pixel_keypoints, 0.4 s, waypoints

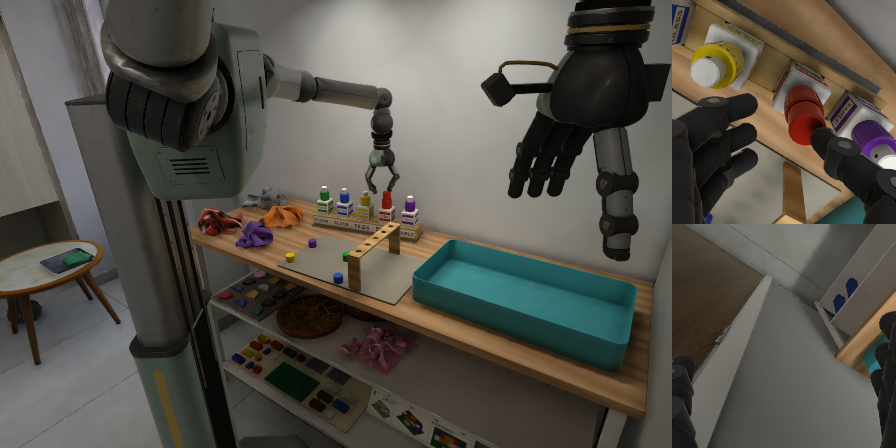R 234 -17 399, 5 91 41, 0 -41 91, 126, tips 0 -75 145, 23 74 147, 0 74 147, -23 74 147. L 169 -135 1467, 5 91 41, 100 -3 -5, 38, tips 0 29 145, 23 -27 146, 0 -27 146, -23 -26 146. Base. Camera 670, -5 -91 -41

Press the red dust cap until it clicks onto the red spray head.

R758286496778524496698440497 L543405505552453505534453505t500500500i500500500m500500500r500500500 B500500500
